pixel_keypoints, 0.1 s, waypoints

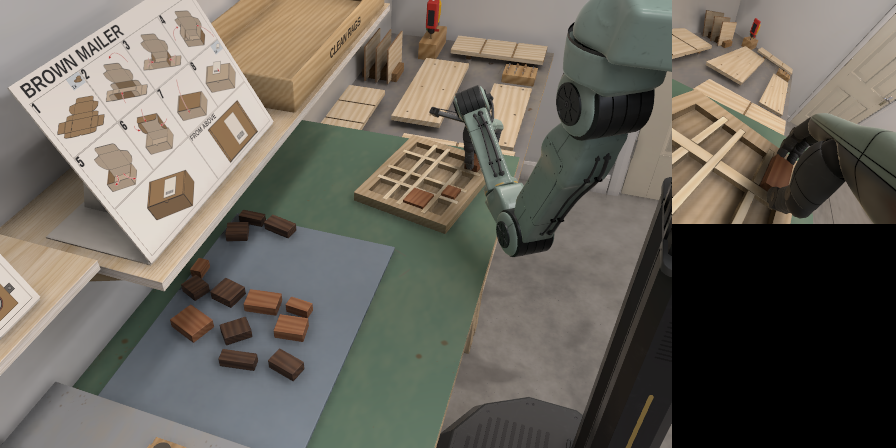R 374 -178 1763, 3 77 64, 55 -55 63, 46, tips 19 23 148, 31 88 150, 8 88 150, -14 51 68. Base. Camera 1050, -3 -77 -64

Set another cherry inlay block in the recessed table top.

R642342501633407503642393498t502529493i499484496m500486496r500500500 B500500500
